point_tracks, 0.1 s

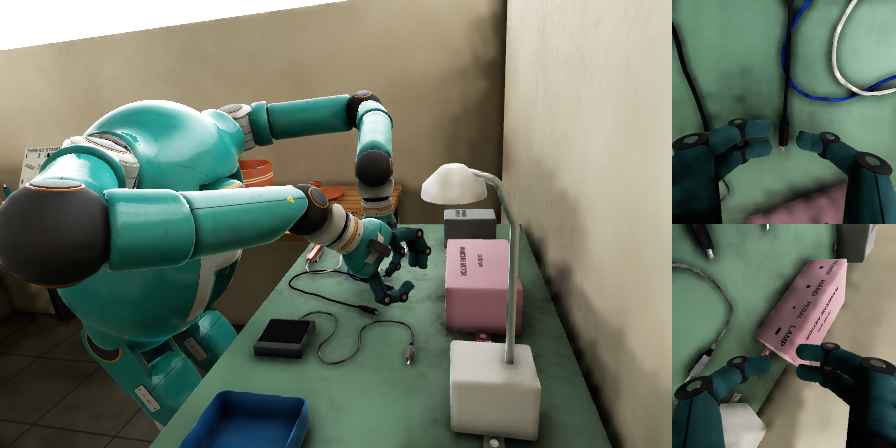R 132 86 718, 76 45 48, 41 -89 19, 24, tips 0 -21 130, 12 20 130, -12 20 130. L 98 115 910, 11 94 31, 72 -29 63, 23, tips 0 21 130, 12 -19 130, -12 -19 130. Base. Camera 434, -9 -94 -32
0: (362.4, 244.1, 0.661)
1: (410.5, 287.5, 0.714)
2: (420.5, 263.1, 0.722)
3: (0.000, -0.021, 0.130)
4: (0.012, 0.020, 0.130)
5: (-0.012, 0.020, 0.130)
10: (377.5, 224.0, 0.872)
11: (388.7, 274.7, 0.923)
12: (375.3, 282.3, 0.896)
13: (0.000, 0.021, 0.130)
14: (0.012, -0.019, 0.130)
15: (-0.012, -0.019, 0.130)
base: (0.000, 0.000, 0.000)

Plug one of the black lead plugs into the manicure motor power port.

0: (362.3, 243.6, 0.661)
1: (410.5, 287.1, 0.714)
2: (420.5, 262.4, 0.722)
3: (0.000, -0.022, 0.130)
10: (377.2, 226.4, 0.874)
11: (388.3, 276.8, 0.925)
12: (375.0, 284.5, 0.898)
13: (0.000, 0.020, 0.130)
